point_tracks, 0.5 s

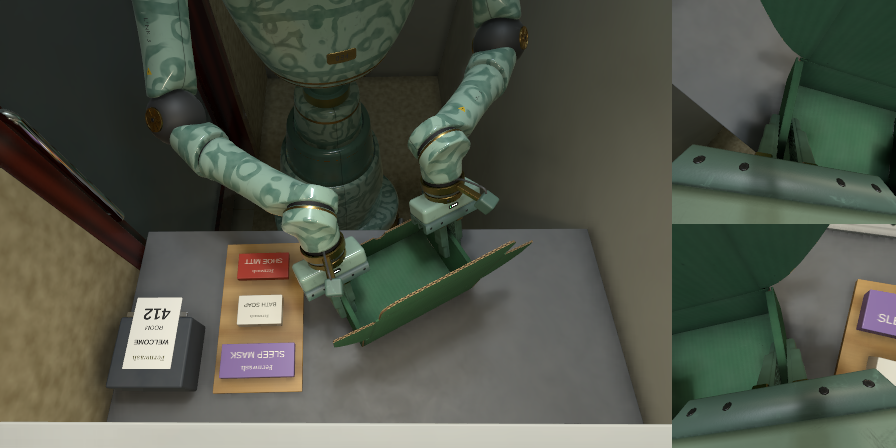R 17 144 716, 26 77 58, -89 43 -18, 9. L 207 42 751, 24 78 58, -88 43 -20, 15. Base. Camera 1597, -2 -44 -90
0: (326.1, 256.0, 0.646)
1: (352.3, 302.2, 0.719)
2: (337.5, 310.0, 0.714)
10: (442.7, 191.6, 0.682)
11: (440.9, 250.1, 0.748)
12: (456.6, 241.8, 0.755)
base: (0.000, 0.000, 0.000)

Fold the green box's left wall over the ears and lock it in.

0: (325.8, 256.4, 0.649)
1: (348.9, 303.7, 0.721)
2: (338.7, 309.1, 0.717)
10: (443.6, 191.7, 0.681)
11: (444.9, 248.7, 0.748)
12: (456.1, 242.6, 0.753)
